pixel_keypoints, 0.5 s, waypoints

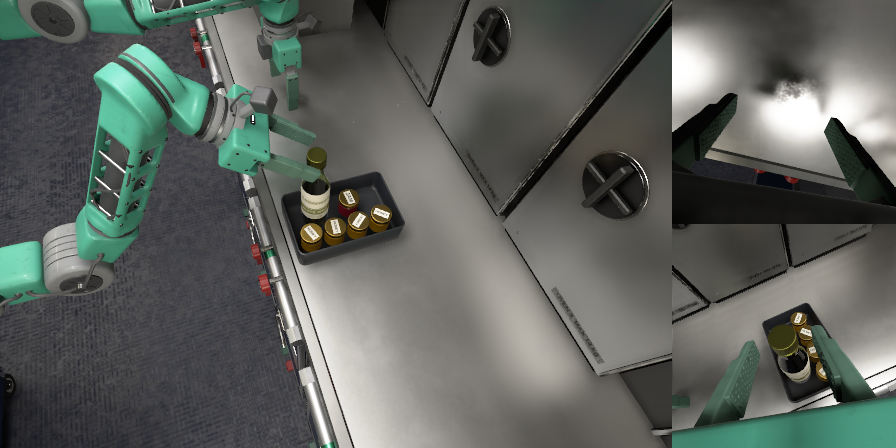R -36 -102 609, 78 22 59, 12 87 -49, 60. L -117 -307 898, -6 49 87, 39 81 -43, 104. Base. Camera 1755, 7 -50 -87

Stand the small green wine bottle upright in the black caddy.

R352312395436333411439398405 B500500500
